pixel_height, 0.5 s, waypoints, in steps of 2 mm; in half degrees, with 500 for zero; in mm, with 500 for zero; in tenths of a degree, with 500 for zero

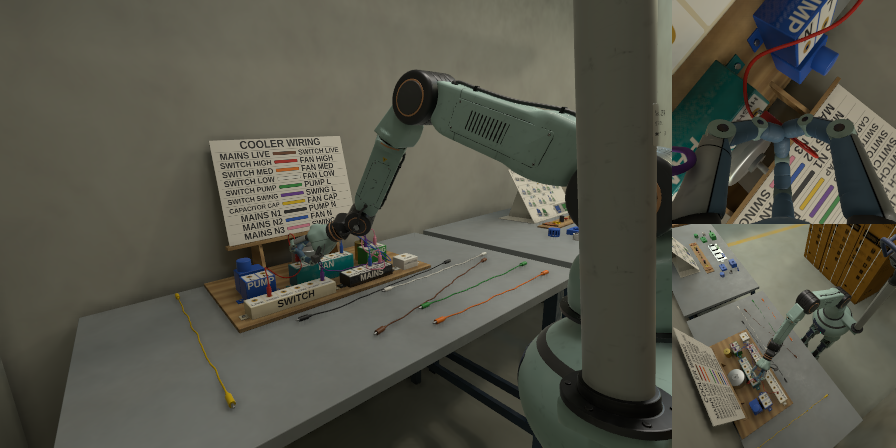R -140 304 997, -77 46 43, -39 -89 25, 0, tips 0 -8 130, 8 1 134, -8 2 134. Base. Camera 1227, -1 22 98, 100 6 0

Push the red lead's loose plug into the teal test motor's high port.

R299252459500500500504t500509494i479492481m521491481 B500500500
